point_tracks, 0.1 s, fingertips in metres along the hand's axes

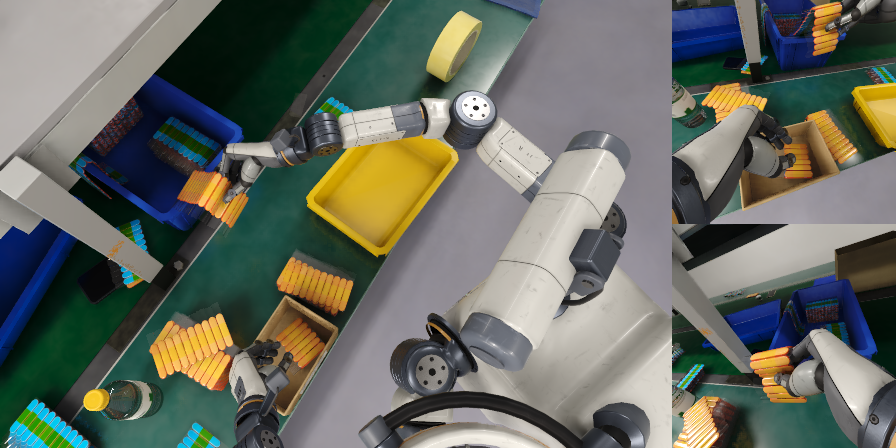R -207 -56 867, -51 80 31, -79 -58 21, 0, tips 15 40 124, 22 51 126, 4 54 125, -12 43 120, -27 49 109. L -100 231 832, 46 -12 88, 83 42 -37, 13, tips 15 -32 125, 21 -61 125, 4 -61 125, -13 -61 121, -27 -63 109. Camera 1796, -1 -35 -94
0: (252.9, 137.8, 0.829)
1: (227.6, 196.2, 0.865)
2: (219.6, 190.1, 0.869)
3 thumb: (0.015, 0.040, 0.124)
4 index: (0.022, 0.051, 0.126)
5 middle: (0.004, 0.054, 0.125)
6 ring: (-0.012, 0.043, 0.120)
7 little: (-0.027, 0.049, 0.109)
10: (235.4, 380.0, 0.726)
11: (286.1, 357.0, 0.826)
12: (271.6, 347.3, 0.838)
13 thumb: (0.015, -0.032, 0.125)
14 index: (0.021, -0.061, 0.125)
15 middle: (0.004, -0.061, 0.125)
16 ring: (-0.013, -0.061, 0.121)
17 little: (-0.027, -0.063, 0.109)

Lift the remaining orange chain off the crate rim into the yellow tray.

0: (251.5, 130.4, 0.808)
1: (223.3, 189.5, 0.842)
2: (214.9, 183.1, 0.845)
3 thumb: (0.020, 0.067, 0.112)
4 index: (0.019, 0.030, 0.116)
5 middle: (0.005, 0.045, 0.120)
7 little: (-0.028, 0.049, 0.109)
10: (222.6, 386.9, 0.686)
11: (277.5, 361.8, 0.785)
12: (262.4, 351.5, 0.798)
13 thumb: (0.015, -0.033, 0.125)
14 index: (0.022, -0.061, 0.125)
15 middle: (0.003, -0.060, 0.125)
16 ring: (-0.012, -0.061, 0.121)
